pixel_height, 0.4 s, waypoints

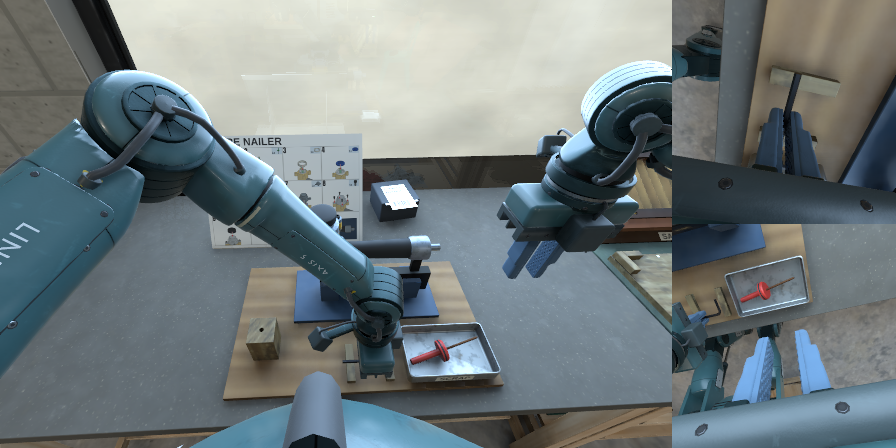R 250 298 242, 0 100 -1, 100 0 5, 22. L 57 530 216, 0 100 1, -5 -1 100, 5. Base. Head -3 42. Camera 593, 0 67 74, 100 0 0

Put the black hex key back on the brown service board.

R523266294500500500500 L366363047 B500500500
